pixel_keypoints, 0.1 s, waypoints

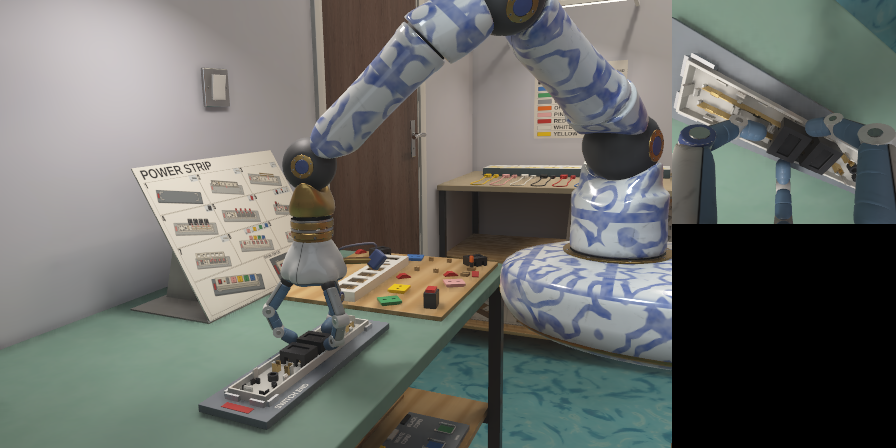R -27 166 851, 3 98 18, -47 17 -86, 50, tips 0 -29 133, 30 17 135, -31 16 136. Base. Camera 348, -4 -98 -19

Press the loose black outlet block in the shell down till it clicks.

R477548501491658497469681502t500498500i499500499m502500497 B500500500
